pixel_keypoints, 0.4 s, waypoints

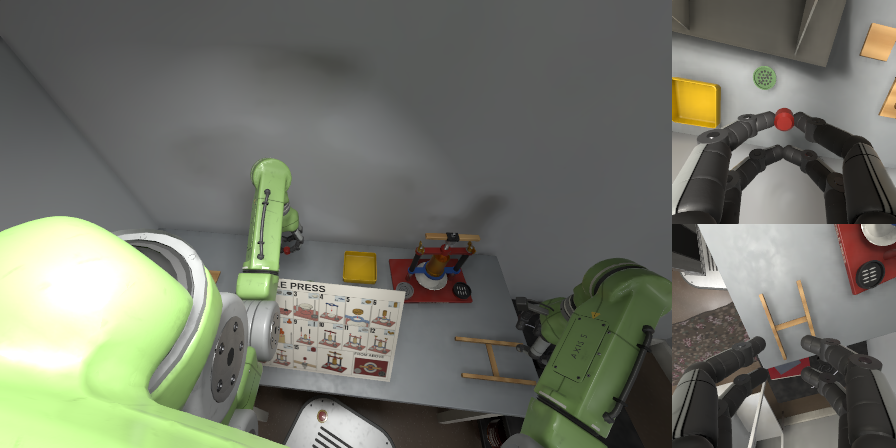R 437 260 585, 0 64 77, 39 -71 59, 34, tips 18 -25 147, 18 25 147, -18 26 147, -18 -25 147. L -143 58 759, -1 64 77, -100 5 -5, 14, tips 19 15 146, 18 -15 146, -18 -6 143, -18 6 143. Base. Head 28 50. Camera 855, 0 -64 -77

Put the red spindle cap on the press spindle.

R728642500692686504691656497t500501500i500500500m500500500r500500500 L507464488502506494509510485t500488495i500517493m500506498r500494497 B500500500 E499500
